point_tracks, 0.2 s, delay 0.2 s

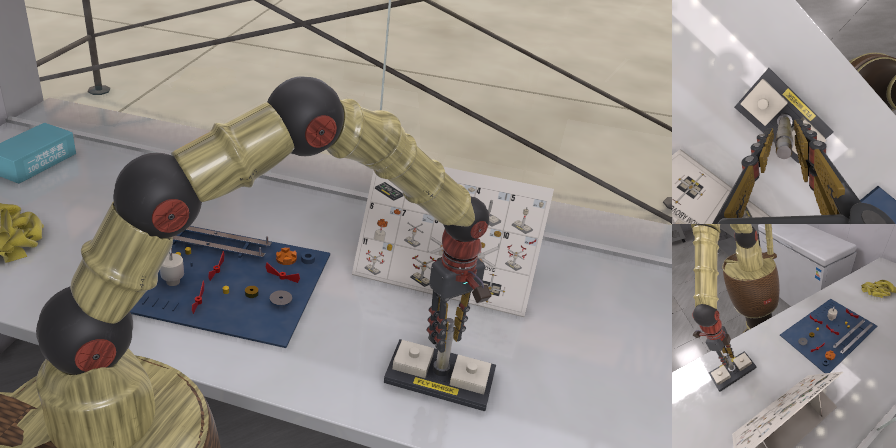R 222 220 1449, -3 83 56, -89 23 -39, 34. Base. Camera 1094, 4 -83 -55
0: (454.0, 286.5, 1.382)
1: (457.8, 329.5, 1.460)
2: (435.2, 337.4, 1.438)
base: (0.000, 0.000, 0.000)

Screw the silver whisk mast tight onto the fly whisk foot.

0: (453.8, 286.5, 1.381)
1: (451.9, 330.1, 1.458)
2: (440.5, 336.7, 1.440)
